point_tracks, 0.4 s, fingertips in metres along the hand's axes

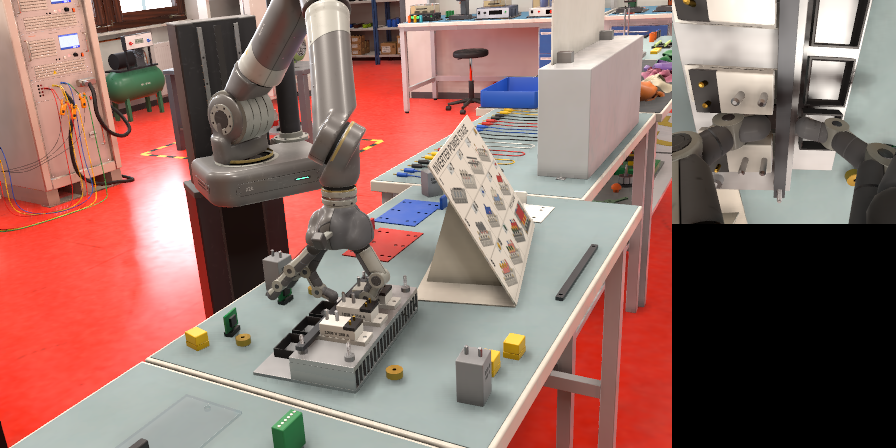R 13 135 1257, 4 96 27, -91 -8 42, 22, tips 0 -25 158, 30 123 158, 0 21 160, -30 124 158. Base. Camera 606, -8 -94 -34
0: (339.8, 234.3, 1.225)
1: (353.4, 302.1, 1.249)
2: (331.4, 299.1, 1.266)
3 thumb: (0.000, -0.025, 0.158)
4 index: (0.030, 0.123, 0.158)
5 middle: (0.000, 0.021, 0.160)
6 ring: (-0.030, 0.124, 0.158)
base: (0.000, 0.000, 0.000)

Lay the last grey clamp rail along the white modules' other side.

0: (366.2, 208.6, 1.196)
1: (383.1, 276.8, 1.225)
2: (356.8, 277.1, 1.232)
3 thumb: (0.000, -0.027, 0.158)
4 index: (0.030, 0.124, 0.157)
5 middle: (0.000, 0.023, 0.160)
6 ring: (-0.030, 0.124, 0.157)
